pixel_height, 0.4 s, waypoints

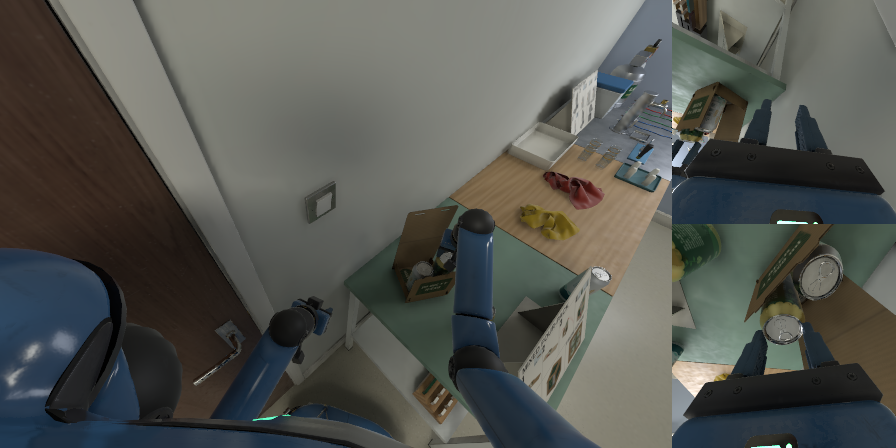R 357 700 463, 10 97 24, -91 0 40, 51. L -41 732 300, 25 82 51, -90 0 43, 36. Base. Camera 918, 0 76 65, 100 0 0

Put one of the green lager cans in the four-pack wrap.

R446260188500500500490 L320309186 B500500500
